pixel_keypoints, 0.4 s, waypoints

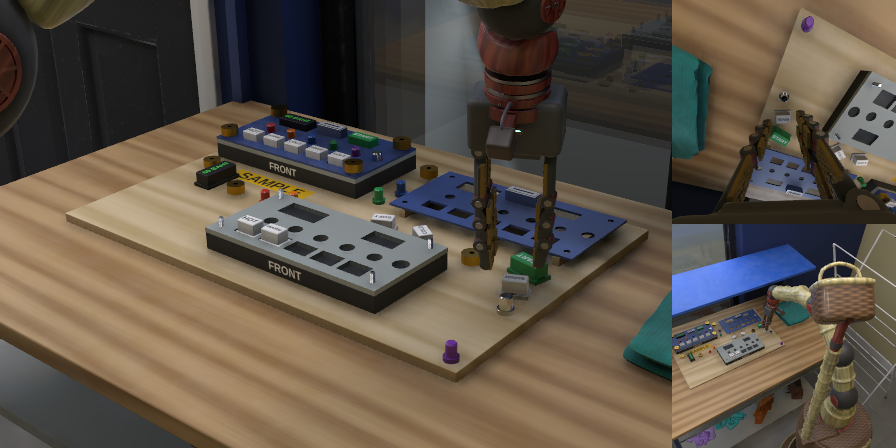R 188 22 1154, 7 84 54, -96 -9 27, 40. Base. Camera 589, -3 -91 -42

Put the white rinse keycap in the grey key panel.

R678399508706550507649542507 B500499500
